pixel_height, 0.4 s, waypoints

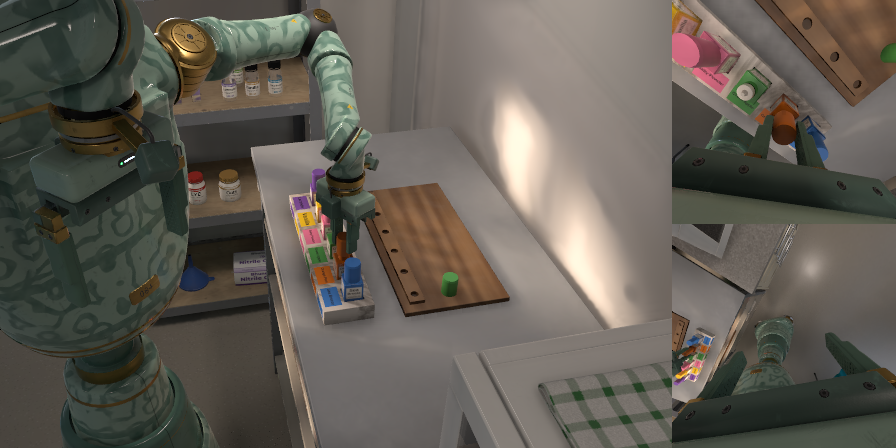R -187 379 476, 0 100 0, -54 0 -84, 110. L 16 769 1003, -1 100 -1, 66 -1 -75, 30. Base. Camera 879, 0 59 81, 100 0 0

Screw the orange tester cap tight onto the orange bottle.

R129253500 L344242105500500500494 B500500500
